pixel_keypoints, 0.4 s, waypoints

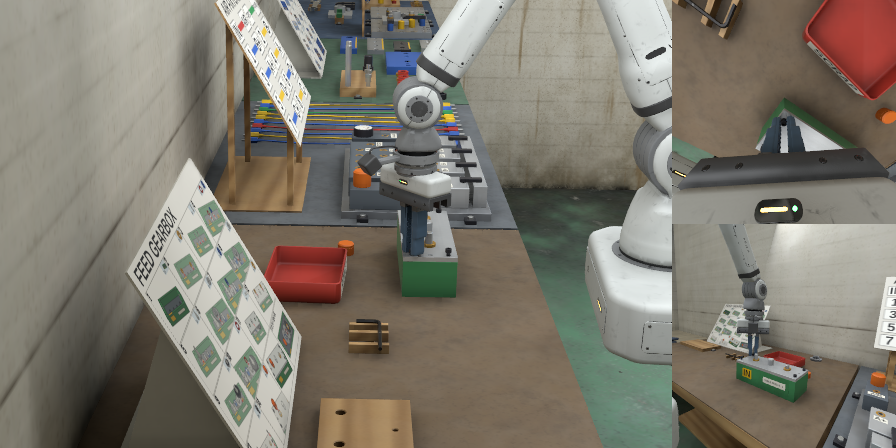R 119 33 1723, -1 94 33, -63 -26 73, 9. Base. Camera 672, 1 -95 -33

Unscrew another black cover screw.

R576419499580531506567532493 B500500500
